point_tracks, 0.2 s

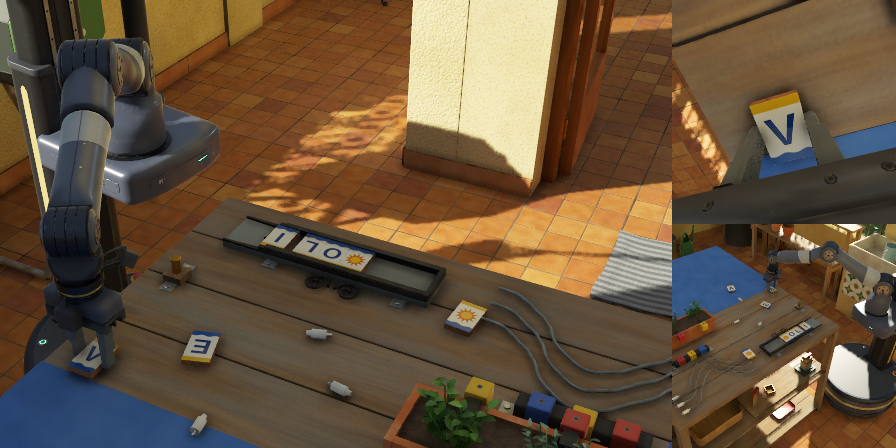R -370 197 1398, 0 83 55, 89 25 -37, 44. Base. Camera 962, 0 -83 -56
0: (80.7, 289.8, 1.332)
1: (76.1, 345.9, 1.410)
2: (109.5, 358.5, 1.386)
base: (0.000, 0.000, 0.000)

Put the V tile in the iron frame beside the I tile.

0: (79.0, 272.6, 1.319)
1: (76.0, 331.0, 1.395)
2: (106.2, 342.7, 1.373)
